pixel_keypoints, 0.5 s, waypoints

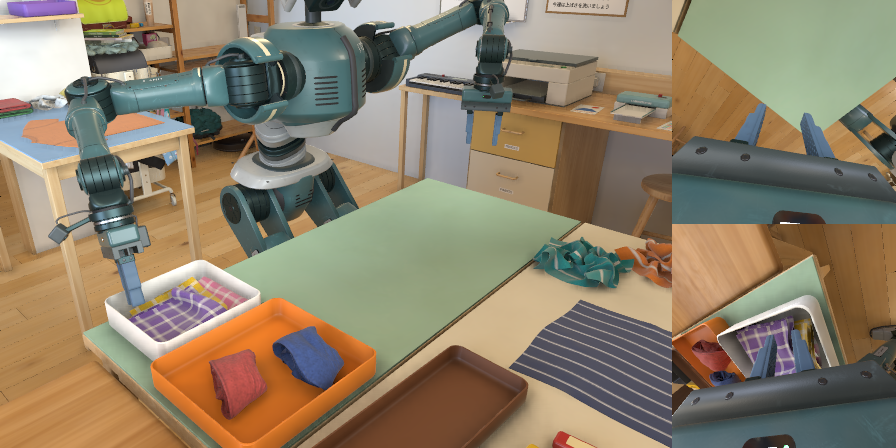R -335 122 946, 23 97 11, -51 2 86, 22. L 350 -204 1360, 0 90 43, -97 -10 22, 49. Base. Camera 565, -1 -91 -42

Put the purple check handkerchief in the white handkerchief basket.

R281495485305601500297594501 L649297500 B500500500
